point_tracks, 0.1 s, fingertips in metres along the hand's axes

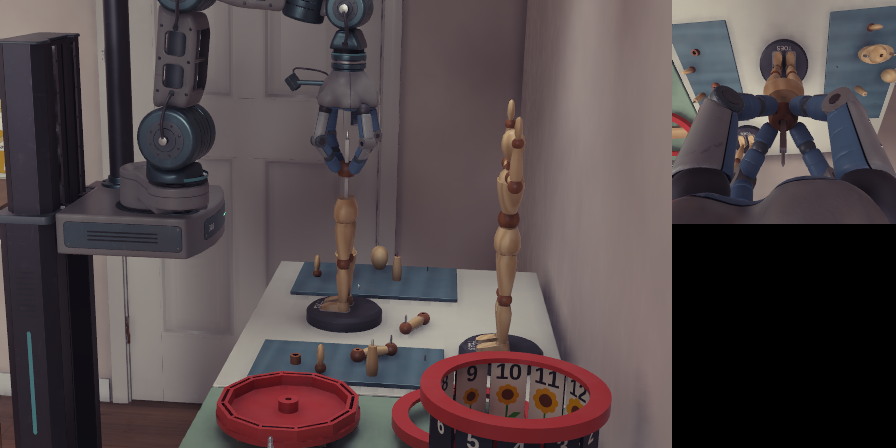R 18 -107 1758, -2 97 25, 82 -13 55, 26, tips 0 -22 156, 21 0 157, 0 23 157, -24 0 157. Base. Camera 631, 1 -97 -25
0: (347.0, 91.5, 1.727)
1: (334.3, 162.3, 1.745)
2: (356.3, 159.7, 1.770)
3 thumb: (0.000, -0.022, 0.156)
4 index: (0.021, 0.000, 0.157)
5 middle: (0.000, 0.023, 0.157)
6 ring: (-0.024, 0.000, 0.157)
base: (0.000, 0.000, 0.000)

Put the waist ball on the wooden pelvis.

0: (346.2, 109.5, 1.736)
1: (337.4, 179.3, 1.757)
2: (352.4, 177.3, 1.775)
3 thumb: (0.000, -0.017, 0.154)
4 index: (0.010, 0.000, 0.151)
5 middle: (-0.002, 0.012, 0.152)
6 ring: (-0.011, 0.000, 0.151)
